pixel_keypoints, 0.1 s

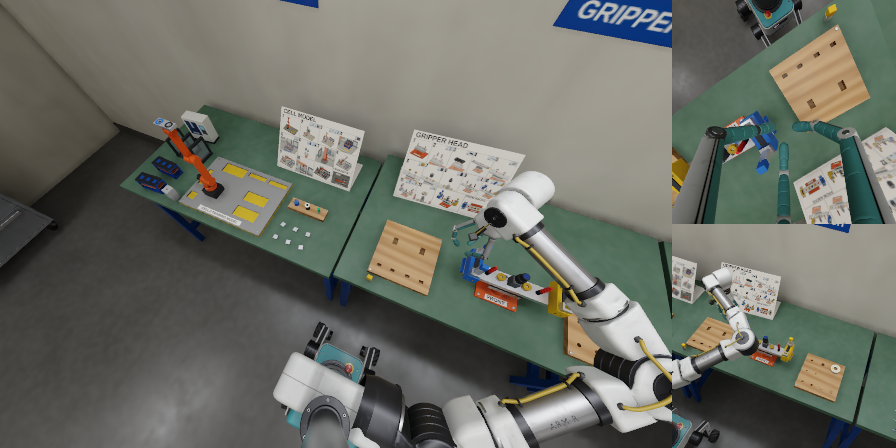R 410 71 790, 2 47 88, -7 -88 47, 30, tips 0 -21 199, 19 11 199, -19 11 200. Base. Camera 972, -1 -47 -88

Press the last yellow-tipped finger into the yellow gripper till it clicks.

R619516510605551509601529509t500501499i500500500m500500500 B500500500
